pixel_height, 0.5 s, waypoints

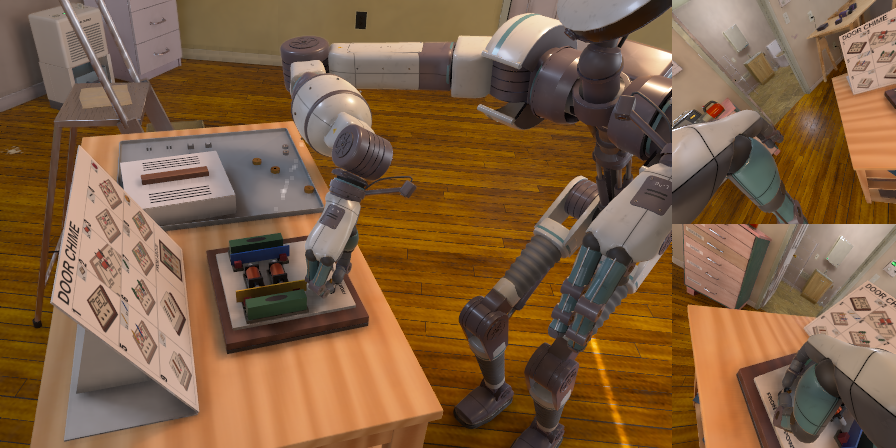R 21 689 787, 1 100 0, -56 0 -83, 2, tips 24 41 134, 27 73 136, 9 54 83. L 325 437 494, 0 100 0, 72 0 70, 119, tips 22 14 152, 30 -130 154, 6 -130 154. Base. Camera 732, 3 57 82, 100 -5 0

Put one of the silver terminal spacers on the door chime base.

R329286042500500500508t500494500i499507500m500500502 L594299294 B500500500
